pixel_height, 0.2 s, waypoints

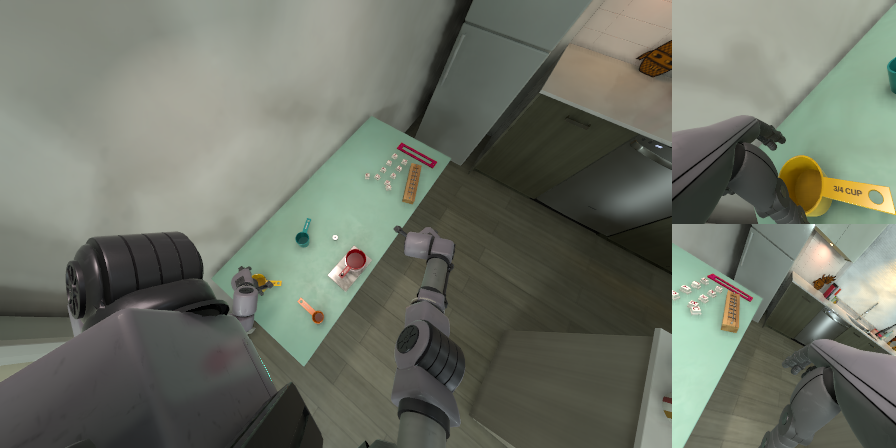R 316 823 282, 0 100 0, 81 0 59, 96, tips 15 -12 123, 26 105 124, 5 106 125, -16 106 122, -40 102 103. L -338 943 156, 0 100 0, 61 0 -80, 96, tips 15 13 123, 26 -106 124, 5 -107 125, -11 -40 66, -27 -37 59. Base. Camera 1030, 0 92 40, 100 0 0

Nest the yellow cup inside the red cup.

R417242207 L254281073500500500500t500500500i500500500r500500500l500500500 B500500500
